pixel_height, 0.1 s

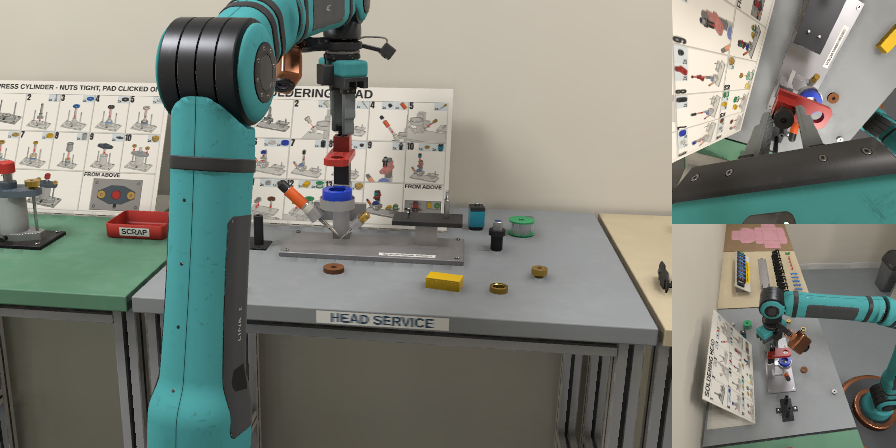R 12 245 1463, 0 100 0, 43 0 -90, 33. Camera 468, 0 28 96, 100 0 0

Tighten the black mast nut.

R342125222500468500500
